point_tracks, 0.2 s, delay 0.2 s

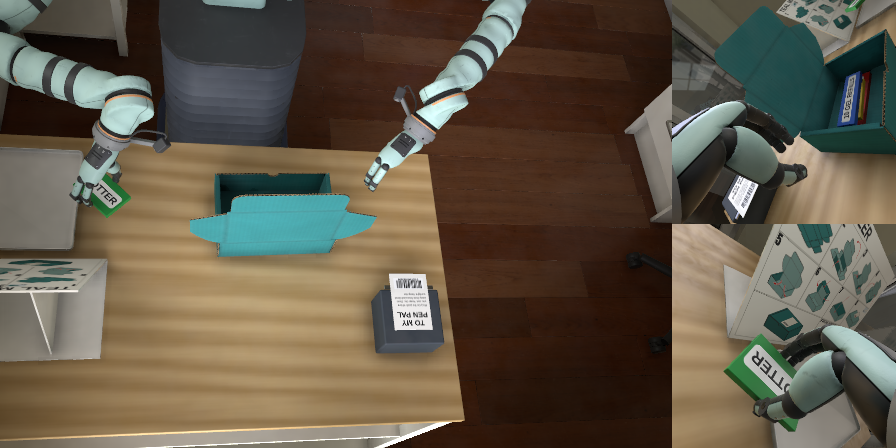R -433 -64 1182, -20 41 89, -62 65 -44, 53, tips 13 7 105, 18 73 105, 3 73 105. L 78 -90 1257, -35 57 75, 53 -54 65, 25, tips 12 -20 105, 18 -58 105, 3 -58 105. Base. Camera 1221, 19 -41 -89
0: (91.9, 155.9, 1.075)
1: (116.1, 176.4, 1.198)
2: (85.3, 200.9, 1.166)
3: (0.013, 0.007, 0.105)
4: (0.018, 0.073, 0.105)
5: (0.003, 0.073, 0.105)
10: (400.4, 136.5, 1.167)
11: (380.2, 171.6, 1.272)
12: (368.9, 182.9, 1.242)
13: (0.012, -0.020, 0.105)
14: (0.018, -0.058, 0.105)
15: (0.003, -0.058, 0.105)
base: (0.000, 0.000, 0.000)

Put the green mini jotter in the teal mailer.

0: (151.4, 160.4, 1.090)
1: (163.5, 180.4, 1.210)
2: (146.7, 204.1, 1.184)
3: (0.013, 0.026, 0.102)
4: (0.018, 0.060, 0.105)
5: (0.003, 0.065, 0.104)
10: (400.6, 136.6, 1.168)
11: (380.2, 171.6, 1.272)
12: (369.0, 182.9, 1.243)
13: (0.012, -0.020, 0.104)
